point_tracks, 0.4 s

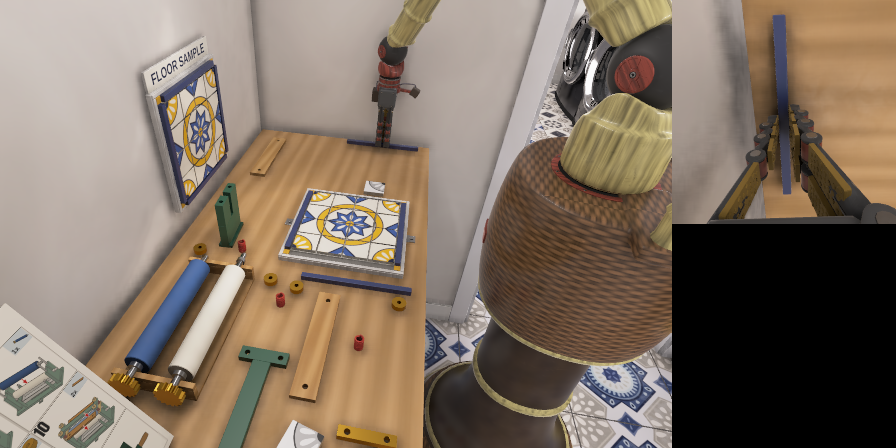R 152 -273 1354, -3 79 61, -18 60 -78, 12. Base. Camera 646, 3 -79 -62
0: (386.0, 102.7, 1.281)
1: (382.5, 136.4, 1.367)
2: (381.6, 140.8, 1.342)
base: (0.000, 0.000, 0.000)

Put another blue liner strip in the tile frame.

0: (383.5, 99.9, 1.227)
1: (379.9, 135.6, 1.311)
2: (379.1, 139.3, 1.290)
